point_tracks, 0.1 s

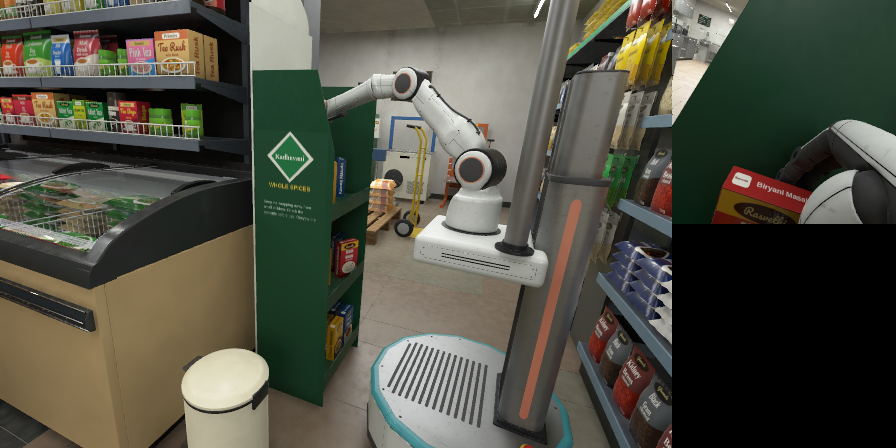R -118 -239 1219, -4 98 -20, -60 -18 -78, 32, tips 21 39 176, 33 91 178, 9 93 177, -14 60 80, -31 59 73. Camera 1093, 5 -96 -28
0: (304.1, 126.3, 1.243)
1: (307.0, 159.3, 1.239)
2: (297.2, 154.4, 1.199)
3: (0.021, 0.039, 0.176)
4: (0.033, 0.091, 0.178)
5: (0.009, 0.093, 0.177)
6: (-0.014, 0.060, 0.080)
7: (-0.031, 0.059, 0.073)

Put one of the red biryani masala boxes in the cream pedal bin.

0: (312.2, 123.2, 1.232)
1: (314.5, 155.9, 1.225)
2: (307.3, 152.7, 1.197)
3: (0.023, 0.065, 0.169)
4: (0.031, 0.078, 0.174)
5: (0.009, 0.082, 0.173)
6: (-0.015, 0.060, 0.080)
7: (-0.030, 0.059, 0.072)
